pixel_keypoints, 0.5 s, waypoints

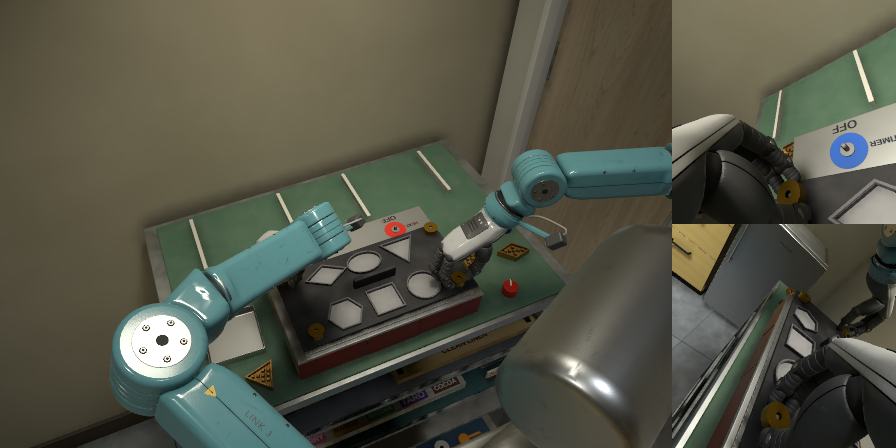R 213 92 930, 4 67 74, -98 18 -11, 18, tips 14 31 124, 24 64 125, 6 63 124. L -91 92 942, 3 68 73, 80 42 -43, 18, tips 16 -30 124, 24 -63 125, 6 -63 125. Base. Camera 1683, -3 -68 -73

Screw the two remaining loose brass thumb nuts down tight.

R631508500627583491616573506t503519494i498490497m499493497 L439507500447583500448568499t500480493i499509497m500510496
